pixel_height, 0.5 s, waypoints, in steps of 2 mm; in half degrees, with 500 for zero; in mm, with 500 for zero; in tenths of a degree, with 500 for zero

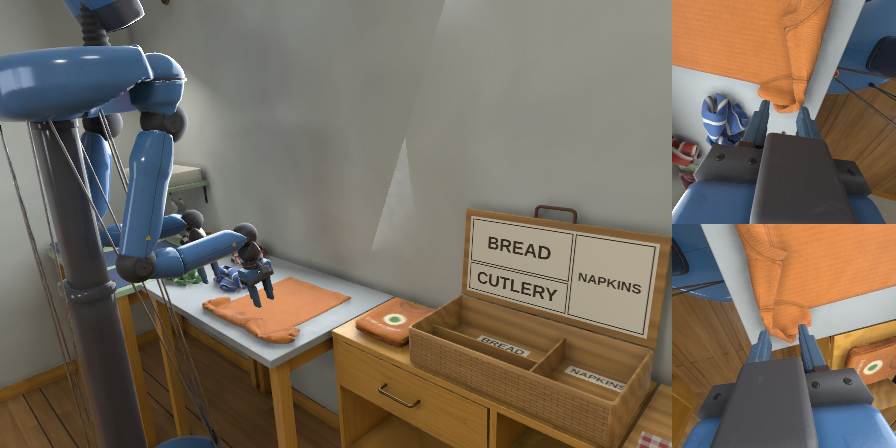R -271 613 1383, 13 98 12, 71 -17 69, 40. L -495 615 1612, 12 99 12, -71 17 -68, 40. Base. Camera 1547, -2 27 96, 100 7 0

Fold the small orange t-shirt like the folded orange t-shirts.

R254311432486500514497 L226298432487500513497 B500500500
